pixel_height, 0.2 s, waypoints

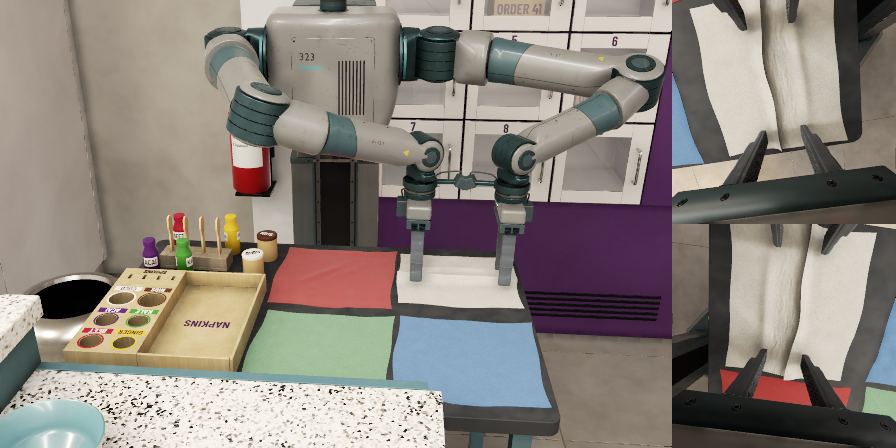R 165 709 1337, 0 100 0, -11 0 -99, 60. L 345 709 1316, 0 100 0, 11 0 99, 58. Base. Camera 731, 0 41 91, 100 1 0

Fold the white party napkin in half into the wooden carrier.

R415270013500500500492 L501274015500501500494 B499500500
